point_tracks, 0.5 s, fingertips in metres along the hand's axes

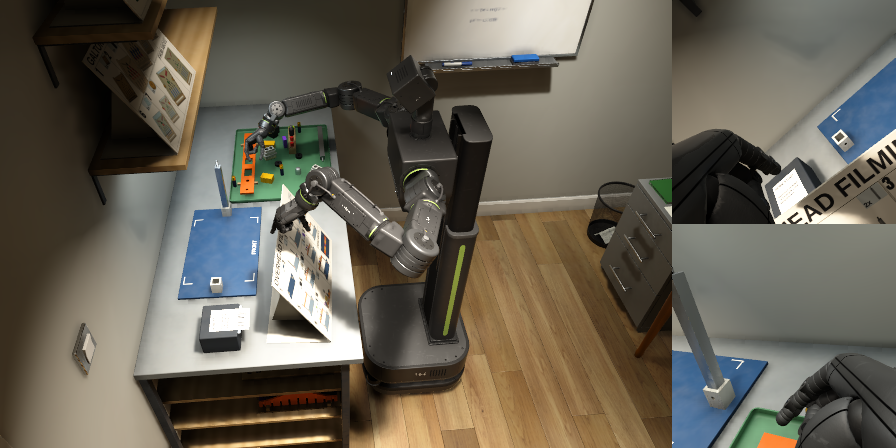R -305 -249 2079, 11 99 -7, -99 10 -3, 16, tips 12 19 104, 12 60 106, 5 36 62, -8 34 55, -18 32 50. L -128 16 1521, 2 72 69, 100 -7 4, 60, tips 13 11 103, 13 -88 104, 5 -37 62, -9 -34 55, -18 -33 51. Base. Camera 1386, -2 -72 -69
0: (251.2, 125.8, 2.087)
1: (259.0, 156.5, 2.080)
2: (249.4, 157.5, 2.079)
3 thumb: (0.012, 0.019, 0.104)
4 index: (0.012, 0.060, 0.106)
5 middle: (0.005, 0.036, 0.062)
6 ring: (-0.008, 0.034, 0.055)
7 little: (-0.018, 0.032, 0.050)
10: (285.3, 196.0, 1.438)
11: (303.3, 227.8, 1.523)
12: (274.2, 229.8, 1.519)
13 thumb: (0.013, 0.011, 0.103)
14 index: (0.013, -0.088, 0.104)
15 middle: (0.005, -0.037, 0.062)
16 ring: (-0.009, -0.034, 0.055)
17 little: (-0.018, -0.033, 0.051)
base: (0.000, 0.000, 0.000)

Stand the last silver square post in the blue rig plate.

0: (275.6, 112.6, 2.121)
1: (286.4, 142.0, 2.164)
2: (277.4, 143.7, 2.164)
5 middle: (0.005, 0.037, 0.062)
10: (285.3, 195.9, 1.438)
11: (303.2, 227.7, 1.523)
12: (274.2, 229.7, 1.519)
13 thumb: (0.013, 0.010, 0.103)
14 index: (0.014, -0.089, 0.104)
16 ring: (-0.009, -0.034, 0.056)
